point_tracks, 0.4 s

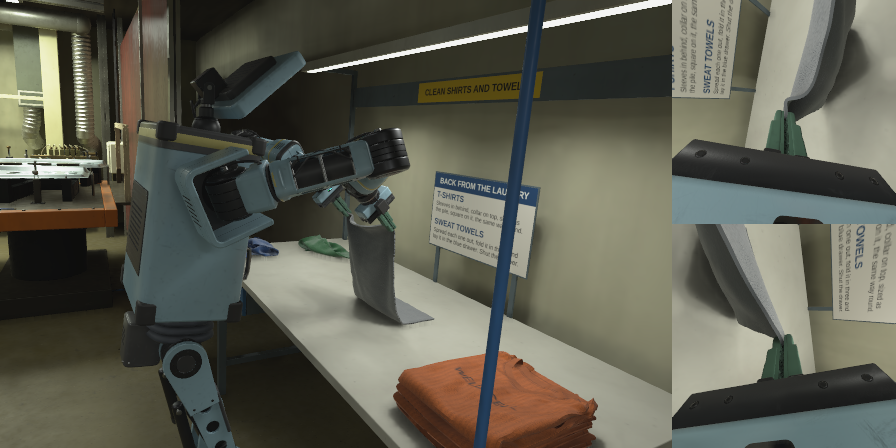R 165 8 1397, 54 68 49, 68 -70 23, 3. L 37 -41 1605, 62 72 32, -68 69 -24, 3. Base. Camera 1404, 6 -98 -20
0: (369.6, 197.4, 1.338)
1: (387.2, 228.2, 1.395)
2: (392.0, 223.0, 1.400)
10: (323.9, 185.6, 1.567)
11: (343.4, 213.5, 1.603)
12: (347.8, 209.0, 1.608)
base: (0.000, 0.000, 0.000)

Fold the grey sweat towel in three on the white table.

0: (368.8, 198.4, 1.338)
1: (386.5, 228.9, 1.394)
2: (390.8, 224.3, 1.399)
10: (323.2, 186.6, 1.566)
11: (342.7, 214.5, 1.602)
12: (347.0, 210.0, 1.607)
